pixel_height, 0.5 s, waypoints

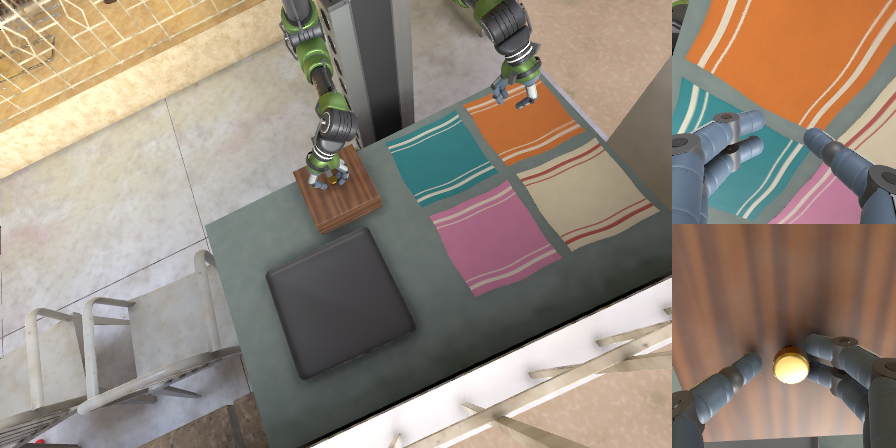R -218 988 556, 0 100 0, 92 0 40, 33, tips 0 -26 144, 12 24 145, -12 24 145. L 291 919 711, 0 100 0, 75 0 -66, 30, tips 0 24 145, 12 -23 147, -12 -23 147. Base. Camera 1081, -19 90 38, 98 20 0

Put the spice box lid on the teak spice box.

R330179103501500500496t500508497i500495499m500496499 L510100161500500500501t500500500i500500500m500499500 B500500500
